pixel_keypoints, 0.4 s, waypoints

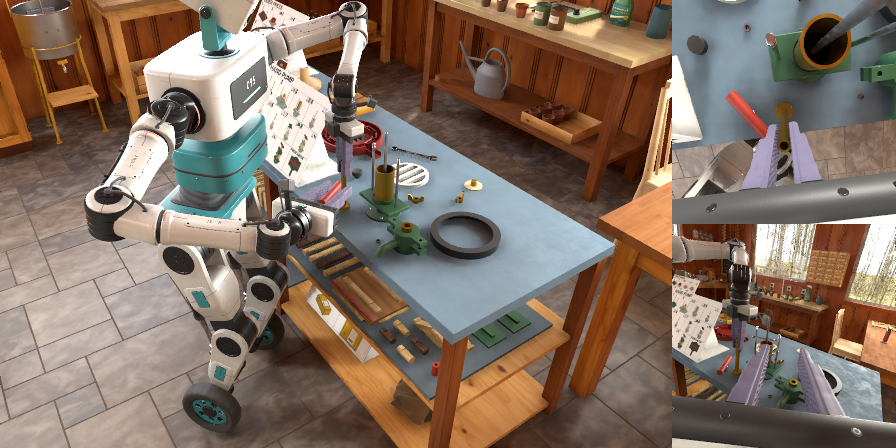R 2 -76 1290, 46 -41 79, 89 26 -38, 40. L 23 -160 1712, 1 81 59, 55 49 -68, 16. Base. Camera 1037, -1 -81 -59

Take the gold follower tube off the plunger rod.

R473479500488443500512452500 L508372508514434501502419513 B500500500
